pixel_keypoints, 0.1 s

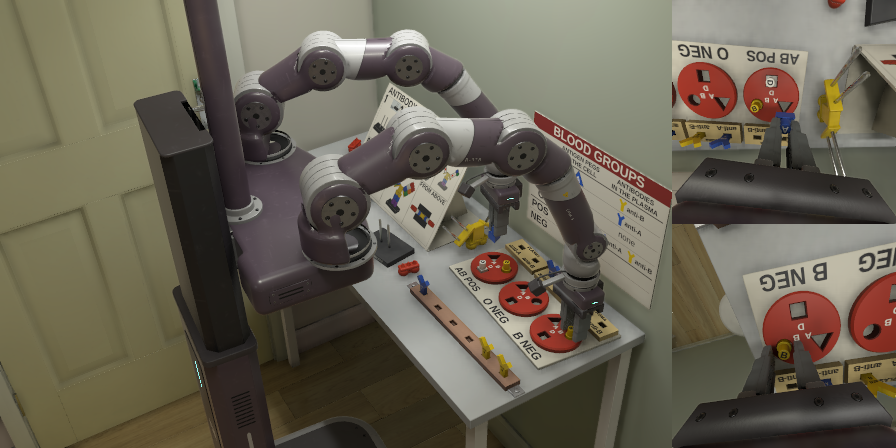R 473 209 1572, 8 81 58, -38 -51 77, 28. L 360 8 1757, 8 81 59, -27 -55 79, 13. Base. Camera 1164, -8 -81 -58

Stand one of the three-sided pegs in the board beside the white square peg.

R741586500742666500728644500 L661457512656517510661528513 B500500500
